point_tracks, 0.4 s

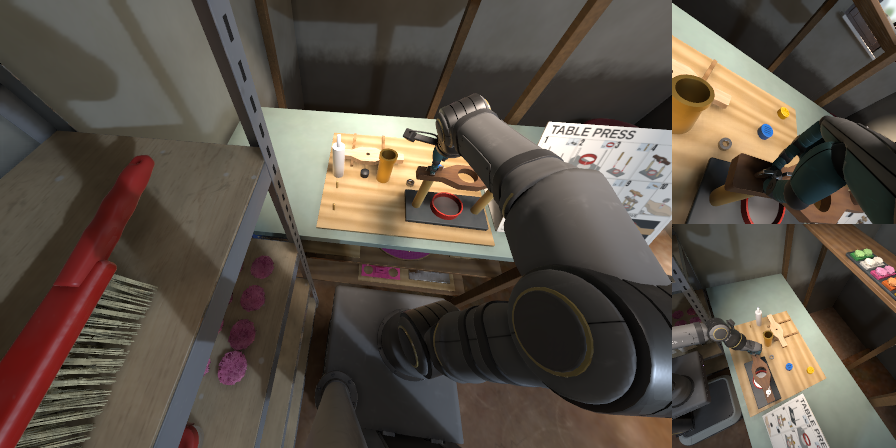R 251 -145 567, 0 52 85, 58 -69 43, 6, tips 12 24 104, 14 47 104, 5 38 52. Base. Camera 1394, 0 -51 -86
0: (456.6, 122.8, 0.465)
1: (432.4, 168.8, 0.562)
2: (436.5, 162.7, 0.573)
3: (0.012, 0.024, 0.104)
4: (0.014, 0.047, 0.104)
5: (0.005, 0.038, 0.052)
base: (0.000, 0.000, 0.000)

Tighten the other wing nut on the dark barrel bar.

0: (456.3, 124.3, 0.466)
1: (430.8, 167.2, 0.568)
2: (438.0, 165.9, 0.570)
3: (0.016, 0.037, 0.100)
4: (0.017, 0.030, 0.096)
